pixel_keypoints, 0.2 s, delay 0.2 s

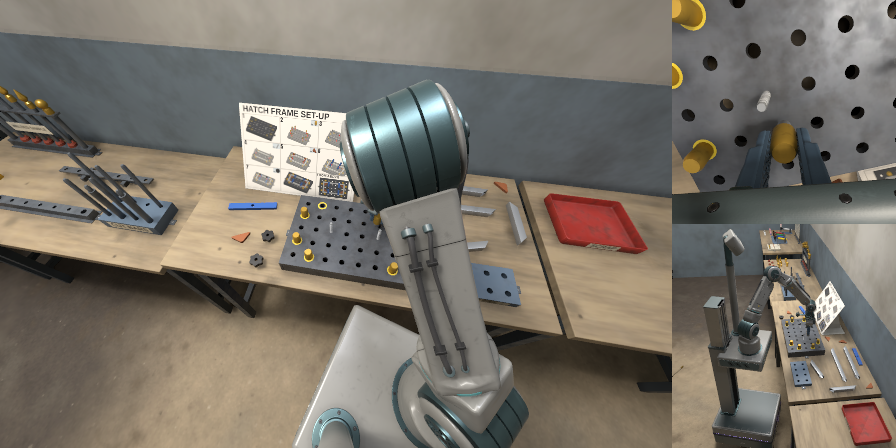R 127 -18 752, 0 56 83, -94 -28 19, 23. Base. Head 26 56. Camera 726, 0 -56 -83

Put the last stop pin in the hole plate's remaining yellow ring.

R504426553506467550501465544 B500500500
